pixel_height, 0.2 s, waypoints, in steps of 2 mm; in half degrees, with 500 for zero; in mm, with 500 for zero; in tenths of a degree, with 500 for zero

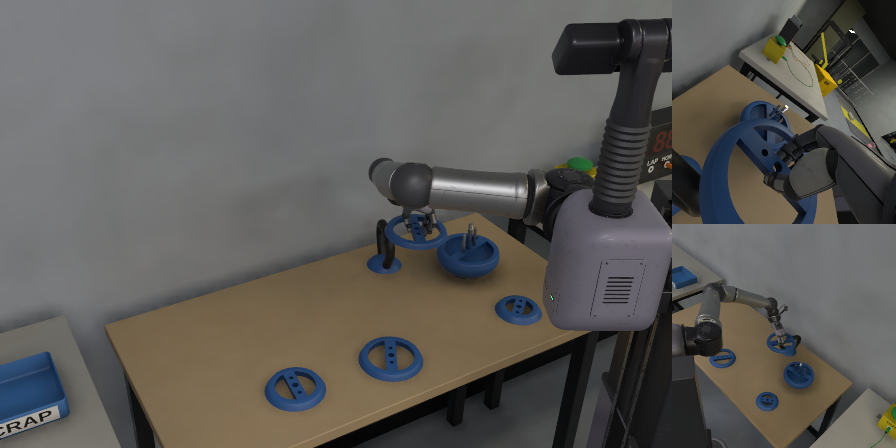R 202 960 1610, -3 99 12, 99 1 17, 18, tips 13 24 104, 16 55 105, 3 55 105, -11 54 102. Base. Camera 1899, 0 51 86, 100 -1 0

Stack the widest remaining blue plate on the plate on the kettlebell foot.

R437219473500538499485t501527488i500482493m500493497r500496499 B500500500
